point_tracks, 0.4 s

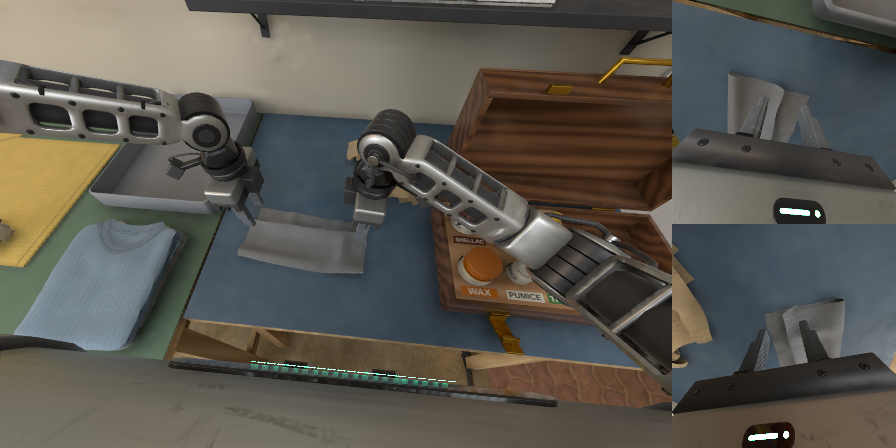R 52 0 518, -7 52 85, -15 84 -52, 43. L -171 -28 536, 7 54 84, 14 -84 53, 43. Base. Head 5 58. Camera 488, 0 -53 -85
0: (372.4, 183.7, 0.415)
1: (362.4, 210.0, 0.534)
2: (359.4, 236.5, 0.501)
10: (228.2, 167.5, 0.435)
11: (256.8, 197.2, 0.553)
12: (247.2, 222.0, 0.520)
base: (0.000, 0.000, 0.000)
head: (0.087, 1.011)

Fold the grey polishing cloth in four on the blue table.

0: (369.8, 195.8, 0.423)
1: (360.7, 220.8, 0.540)
2: (357.3, 243.5, 0.512)
10: (230.8, 177.9, 0.445)
11: (258.0, 206.7, 0.560)
12: (249.5, 228.0, 0.532)
